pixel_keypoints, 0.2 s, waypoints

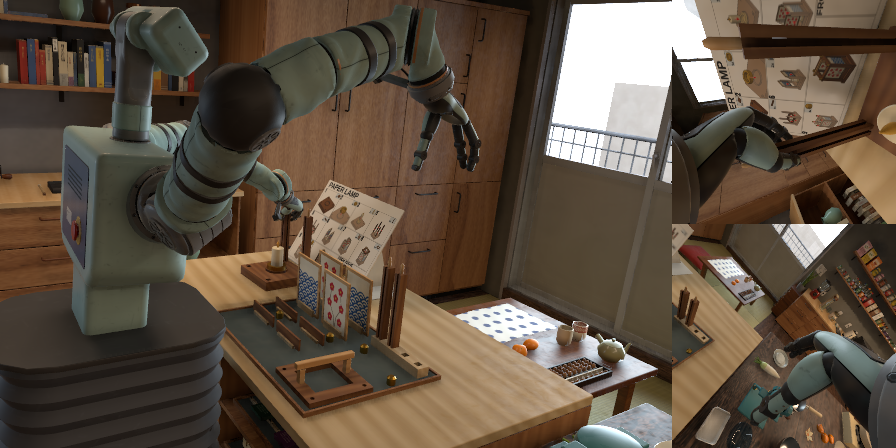R 161 -91 902, -8 96 27, 85 -7 53, 81, tips 13 -10 103, 18 89 104, 3 89 105. L -155 -20 1861, -41 48 77, -86 7 -50, 19, tips 12 -26 106, 19 -58 106, 2 -57 106. Base. Camera 664, 8 -96 -27

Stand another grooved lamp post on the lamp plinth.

R615288500579410500629408500 L464456499443488498456485501t500506500i500495500m500495500 B500500500
